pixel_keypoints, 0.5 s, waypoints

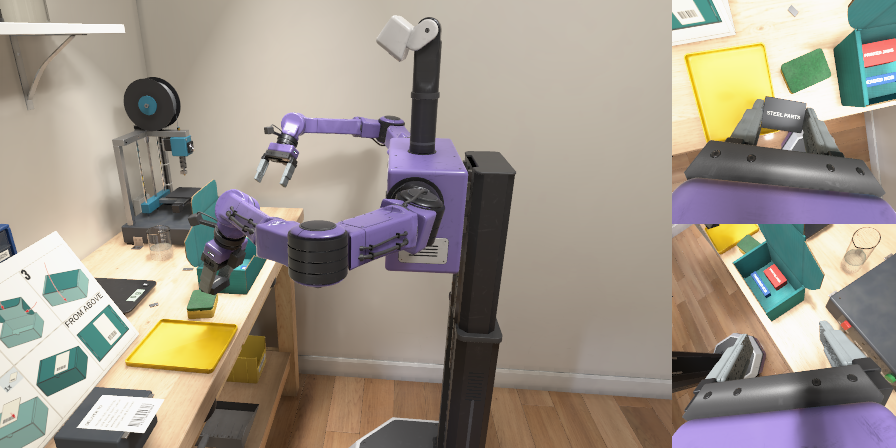R -209 -142 1548, -34 91 -25, -85 -19 49, 94. L -285 132 1132, -36 77 52, 47 -33 82, 55. Base. Camera 670, -1 -93 -37

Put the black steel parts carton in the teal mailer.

R448385500 L397489626410532619385539654 B500500500
